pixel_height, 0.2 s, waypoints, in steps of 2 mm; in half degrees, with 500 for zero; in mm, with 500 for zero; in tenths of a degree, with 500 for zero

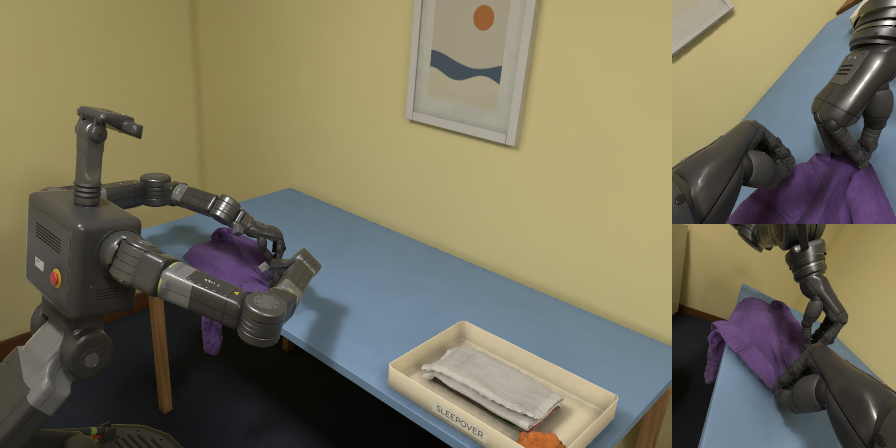R -151 918 1635, -24 94 24, -30 -31 90, 0, tips 14 39 125, 22 48 125, 2 48 126, -13 47 121, -28 49 109. L -156 874 1731, 20 98 6, -94 21 -26, 0, tips 14 -43 123, 23 -51 126, 4 -50 125, -13 -51 122, -28 -53 109. Base. Camera 1721, 1 40 92, 100 -3 0

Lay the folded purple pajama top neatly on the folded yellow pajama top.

R273288401501499500500t505534484i497482491m503490494r500501500l500501500 L271261422500490498542t500526500i499476500m500476500r500475500l500475500 B500500500
